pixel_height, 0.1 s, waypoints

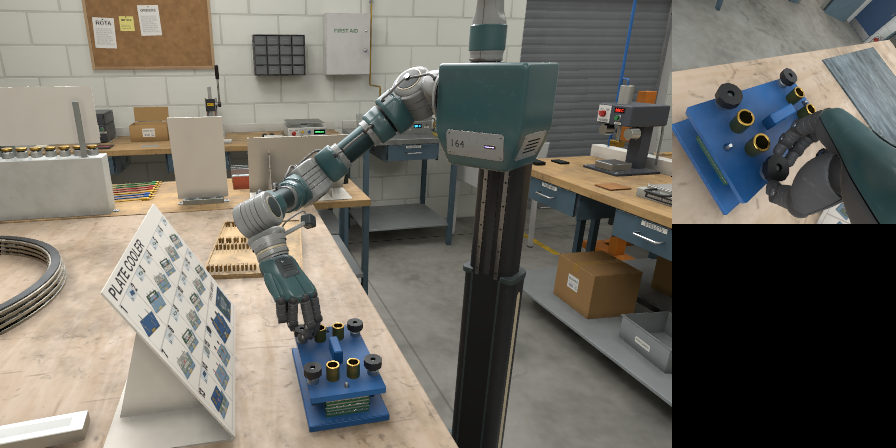R -69 460 763, 0 100 -2, 62 -1 -78, 24, tips 15 28 124, 24 69 125, 6 65 125, -10 40 66, -21 39 59. Base. Camera 545, 0 32 95, 100 0 0

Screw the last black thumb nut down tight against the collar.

R299327087500535500483t502519494i499492499m500493497r500500497l500500498 B500500500
